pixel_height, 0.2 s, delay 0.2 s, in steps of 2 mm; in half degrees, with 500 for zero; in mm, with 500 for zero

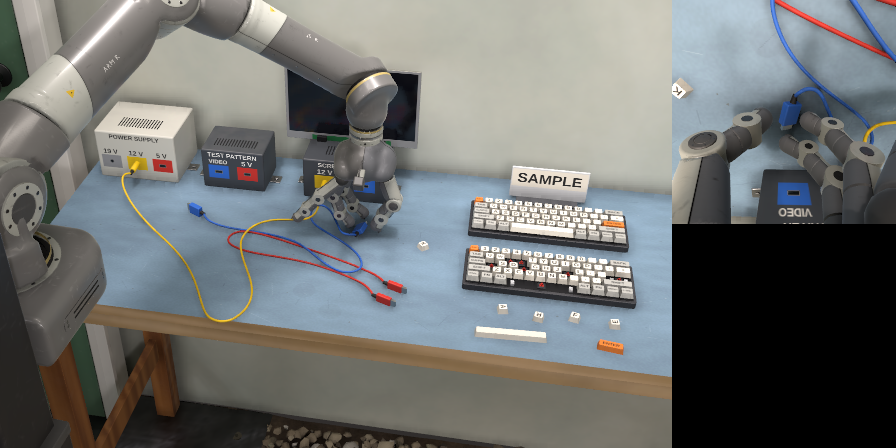R 50 967 1363, 0 100 0, -98 0 21, 29, tips 0 -25 178, 30 121 160, 0 28 179, -30 6 175. Camera 1822, 0 58 81, 100 0 0

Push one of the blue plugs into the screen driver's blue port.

R363217427500500500495t500506498i500500500m500501500r500500500
